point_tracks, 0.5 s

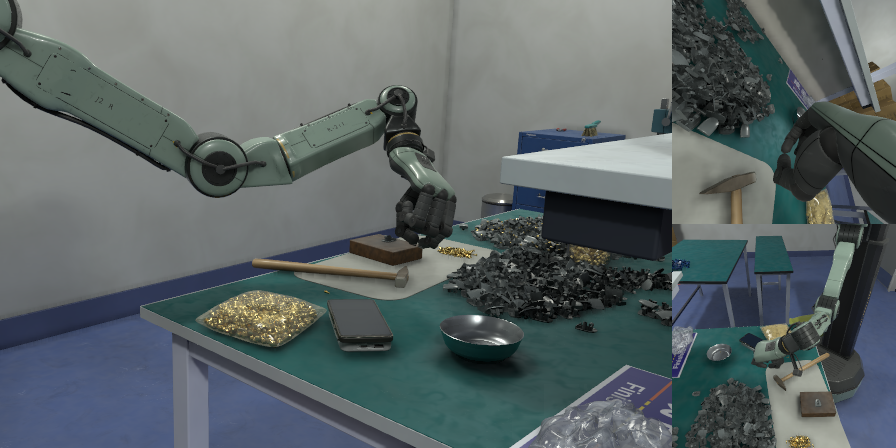R 132 39 1168, -28 96 -2, 58 15 -80, 0, tips 22 45 129, 25 68 131, 8 53 90, -14 49 80. Camera 370, 4 -97 -22
0: (433.8, 177.3, 1.170)
1: (409.9, 245.0, 1.176)
2: (418.0, 247.1, 1.160)
3: (0.022, 0.045, 0.129)
4: (0.025, 0.068, 0.131)
5: (0.008, 0.053, 0.090)
6: (-0.014, 0.049, 0.080)

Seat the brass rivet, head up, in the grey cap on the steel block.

0: (460.6, 192.0, 1.064)
1: (430.7, 265.1, 1.062)
2: (439.8, 267.4, 1.045)
